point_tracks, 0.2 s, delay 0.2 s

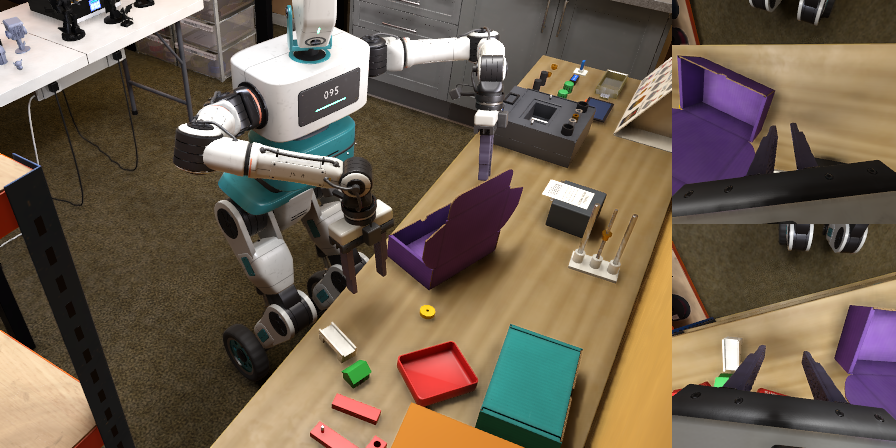R 66 115 1363, 11 78 61, 81 -43 41, 68. L 371 -126 1599, 3 91 41, 35 -39 85, 25. Base. Camera 1064, 2 -76 -65
0: (361.1, 233.2, 1.289)
1: (349.4, 286.5, 1.345)
2: (381.8, 267.5, 1.380)
10: (486.7, 125.5, 1.550)
11: (484.9, 169.5, 1.618)
12: (482.1, 175.3, 1.580)
base: (0.000, 0.000, 0.000)

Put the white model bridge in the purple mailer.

0: (336.3, 256.5, 1.237)
1: (323.5, 312.9, 1.285)
2: (358.1, 294.1, 1.324)
10: (501.2, 122.0, 1.558)
11: (491.0, 164.8, 1.631)
12: (492.7, 171.1, 1.591)
